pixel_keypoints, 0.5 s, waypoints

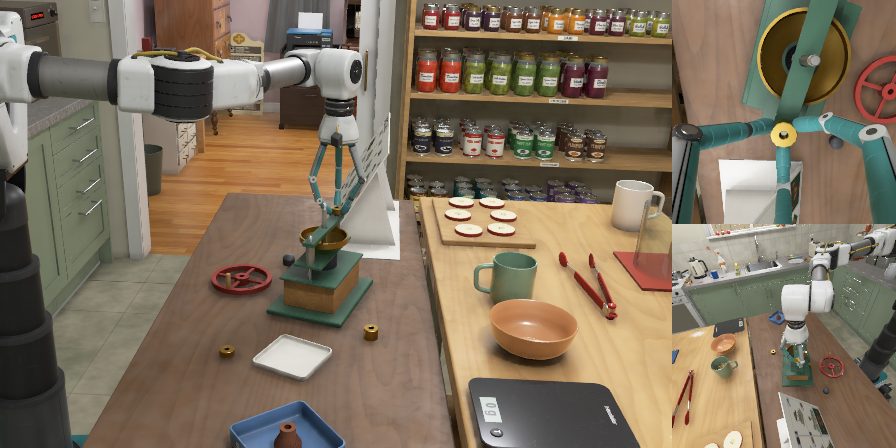R 1 -34 1503, -2 93 37, -84 -22 50, 21, tips 0 -17 199, 15 8 199, -15 8 199. Base. Camera 700, 3 -93 -37

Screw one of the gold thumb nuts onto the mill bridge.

R501394500497479499501473501t500515495i479489491m520488492 B500500500
